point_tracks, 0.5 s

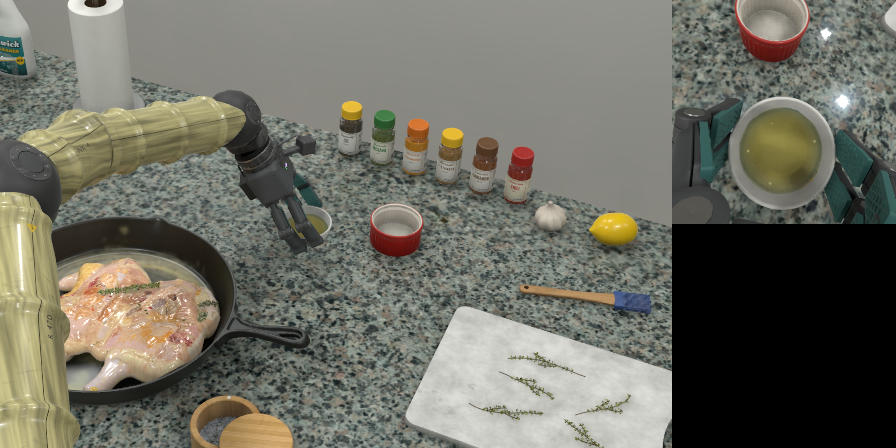R -48 0 1651, 46 68 57, 3 63 -77, 83. Camera 2041, 4 -77 -64
0: (268.2, 170.7, 1.583)
1: (305.2, 203.5, 1.691)
2: (305.5, 243.6, 1.611)

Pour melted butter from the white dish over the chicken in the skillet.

0: (248.0, 157.1, 1.546)
1: (290.7, 196.8, 1.644)
2: (281.3, 233.6, 1.572)
